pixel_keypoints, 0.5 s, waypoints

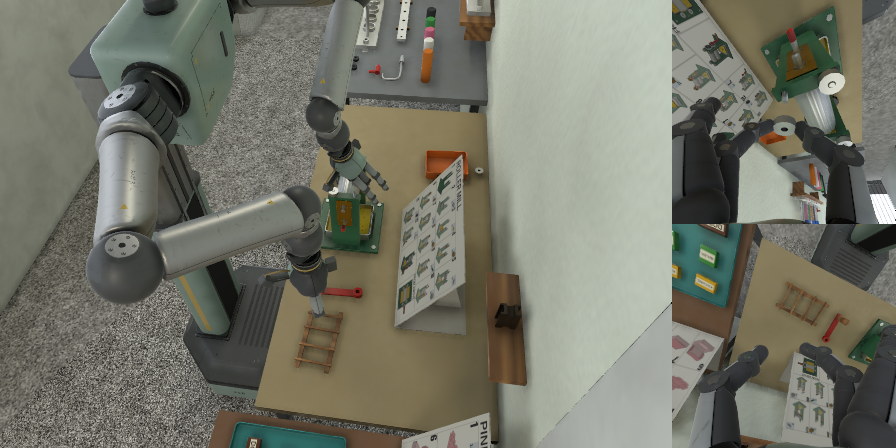R -49 164 1087, 5 62 78, -32 -73 60, 36, tips 0 -28 145, 23 102 129, 0 26 147, -23 102 129. L 54 -116 1357, 26 37 89, -77 -47 42, 20, tips 0 21 144, 23 -77 145, 0 -18 146, -23 -77 145. Base. Camera 1277, -5 -62 -78

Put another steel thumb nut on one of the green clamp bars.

R471567500t500500499i500500500m500500499r500500500 L506408501513437498521444503t500488496i500499500m500518492 B500500500
